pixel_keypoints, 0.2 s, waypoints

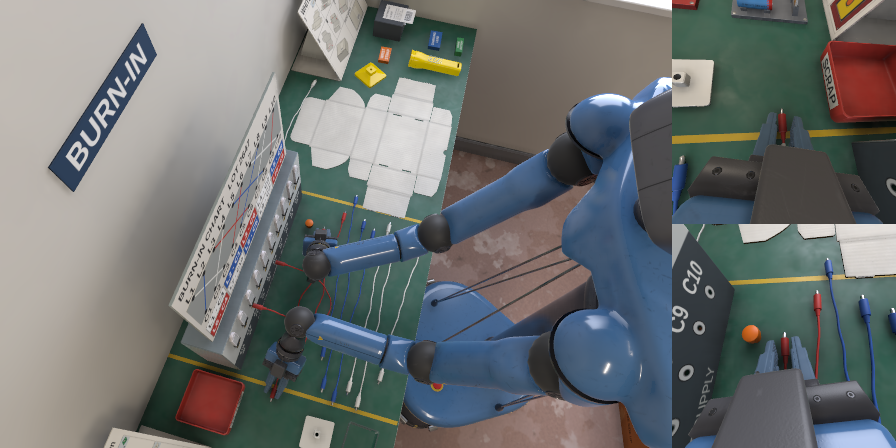R -41 31 1387, 4 -34 94, 100 8 -1, 22. L -163 435 1193, -33 87 36, -89 -41 17, 22. Base. Camera 2066, 2 -43 -90

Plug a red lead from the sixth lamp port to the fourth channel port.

R483537500482513500488515500 L451692500434742499440747502 B500500500
